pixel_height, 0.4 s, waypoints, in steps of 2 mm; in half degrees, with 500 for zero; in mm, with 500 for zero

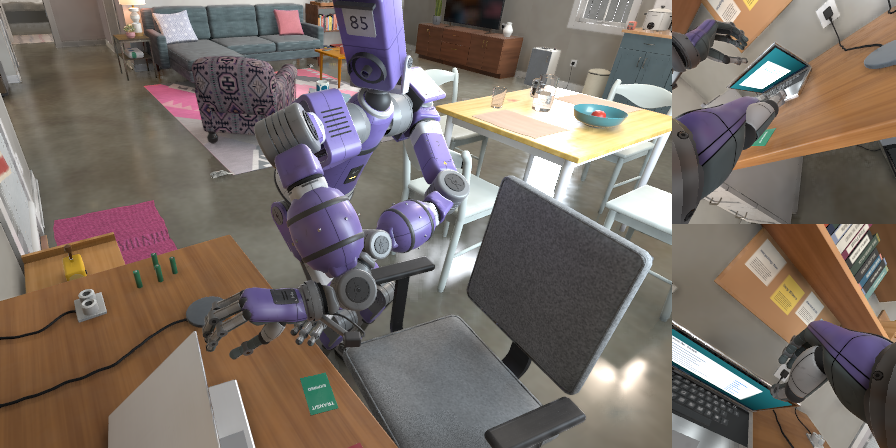R -159 521 472, -72 66 -20, -61 -75 -27, 34, tips 15 22 124, 21 71 125, 4 71 125, -12 72 122. L -10 699 687, -20 94 -28, 54 34 77, 30, tips 55 -104 75, 27 -143 97, 4 -153 102, -17 -145 97. Camera 1472, 1 52 85, 100 -3 0

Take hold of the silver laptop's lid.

R221351471500500500491t500505500i500496500m500496500r500495500 L322329386500500500499i500500500m500500500r500500500
